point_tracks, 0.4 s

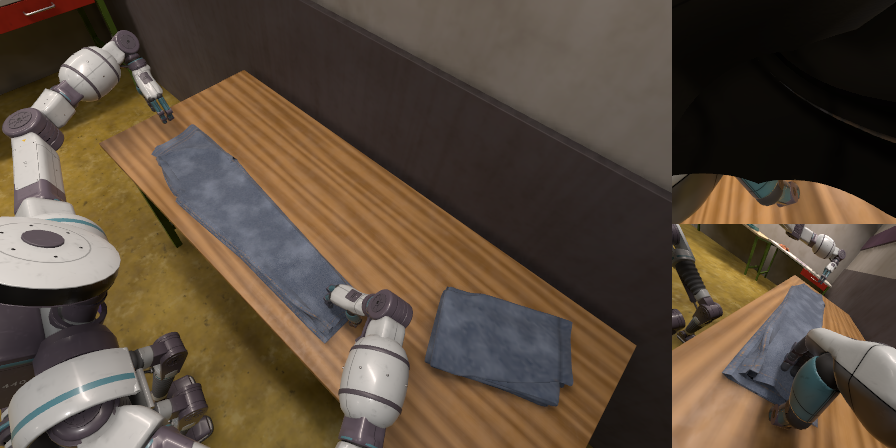R 19 267 1124, -8 52 85, -71 -63 32, 64, tips 21 16 153, 30 100 155, 6 100 154. L -698 -439 1469, -2 56 83, -71 -59 38, 68, tips 22 -14 153, 30 -102 155, 6 -103 155. Base. Camera 1102, 3 -56 -83
0: (345.3, 297.3, 1.022)
1: (351.3, 321.3, 1.110)
2: (331.5, 301.7, 1.138)
3: (0.021, 0.016, 0.153)
4: (0.030, 0.100, 0.155)
5: (0.006, 0.100, 0.154)
10: (146.3, 85.7, 1.370)
11: (152.5, 106.7, 1.486)
12: (164.5, 117.3, 1.452)
13: (0.022, -0.014, 0.153)
14: (0.030, -0.102, 0.155)
15: (0.006, -0.103, 0.155)
base: (0.000, 0.000, 0.000)

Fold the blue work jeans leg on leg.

0: (344.9, 298.0, 1.025)
1: (351.2, 322.0, 1.113)
2: (331.1, 302.1, 1.141)
4: (0.030, 0.101, 0.154)
5: (0.006, 0.101, 0.154)
10: (146.3, 85.7, 1.369)
11: (152.5, 106.6, 1.486)
12: (164.4, 117.3, 1.452)
13: (0.021, -0.014, 0.153)
15: (0.006, -0.102, 0.154)
